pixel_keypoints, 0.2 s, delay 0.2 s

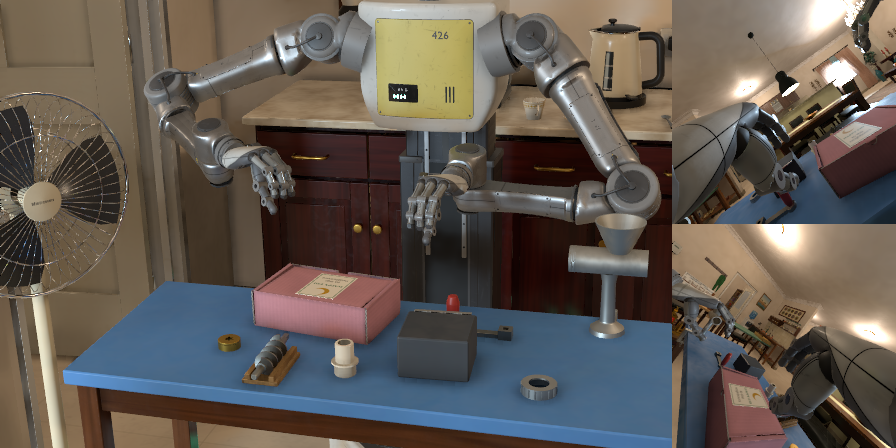R -109 -49 2122, 43 86 -27, 41 -45 -79, 49, tips 13 18 134, 25 83 135, 7 84 135, -11 85 131. L 162 11 2087, -28 89 -36, 33 44 83, 50, tips 13 -18 134, 25 -84 135, 6 -83 136, -11 -84 131. Base. Camera 854, -4 -94 -33

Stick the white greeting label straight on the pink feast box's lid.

done
